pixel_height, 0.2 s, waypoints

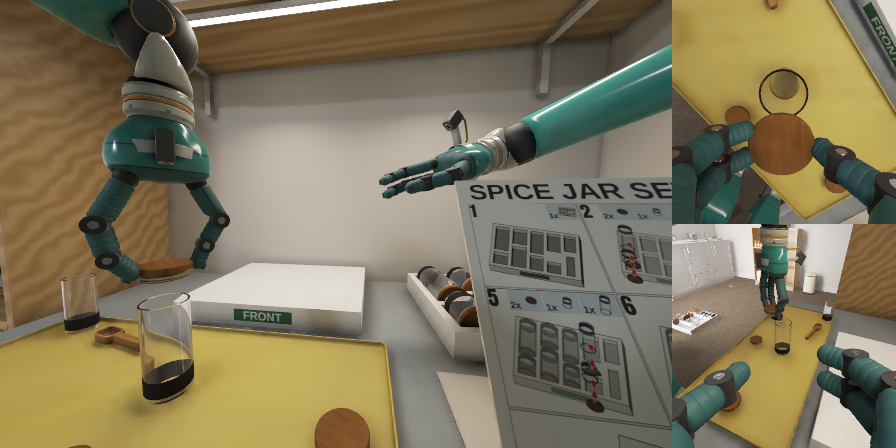R 100 -31 347, -92 33 -23, -27 -9 96, 53, tips 0 -36 145, 12 34 147, -12 34 147. L -188 60 246, -1 100 -1, 76 1 65, 43, tips 0 29 145, 12 -31 147, -12 -30 146. Base. Camera 236, 0 8 100, 100 0 0

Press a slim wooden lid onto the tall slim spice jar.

R380176281489512511501t500500500i500500500m500500500 L167259176500500500485t500462482i500534487m500532489 B500500500
